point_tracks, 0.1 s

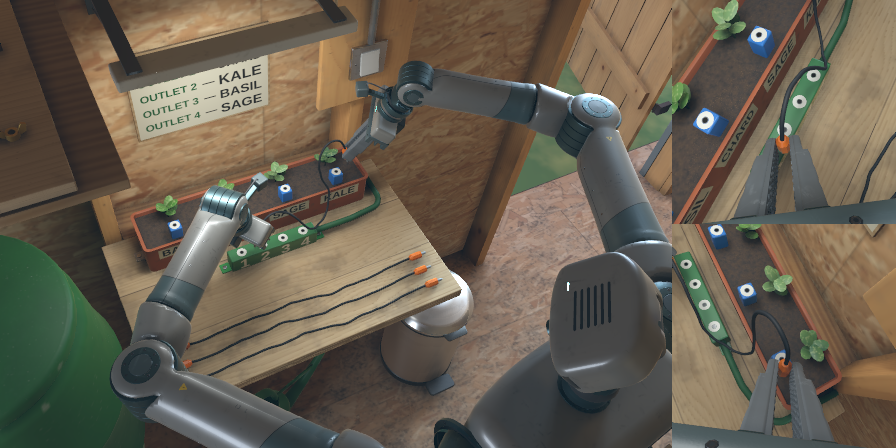R 31 -163 1554, -48 43 77, 15 -82 55, 14. L -174 30 1490, 10 22 97, 88 43 -19, 14. Base. Camera 1314, 7 -61 -79
0: (377.1, 121.2, 1.462)
1: (347.8, 156.0, 1.545)
2: (350.0, 144.3, 1.563)
10: (240.9, 224.7, 1.373)
11: (260.7, 240.6, 1.486)
12: (247.0, 233.7, 1.493)
base: (0.000, 0.000, 0.000)

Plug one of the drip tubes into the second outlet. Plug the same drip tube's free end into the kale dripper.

0: (378.9, 131.0, 1.493)
1: (342.1, 157.7, 1.569)
2: (344.0, 151.6, 1.581)
10: (242.9, 230.2, 1.398)
11: (264.5, 234.4, 1.514)
12: (256.3, 231.1, 1.518)
